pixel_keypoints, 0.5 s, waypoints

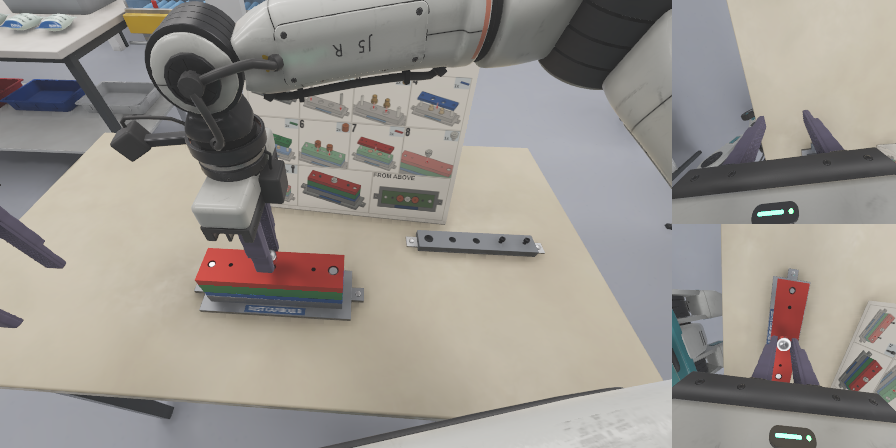R -99 43 415, 0 64 77, 6 -77 63, 25. L -389 81 367, 0 63 78, 6 -77 63, 70. Base. Camera 467, 0 -63 -77

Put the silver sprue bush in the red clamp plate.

R412460517430556534433538496 L114508499217549500166647500 B500500500
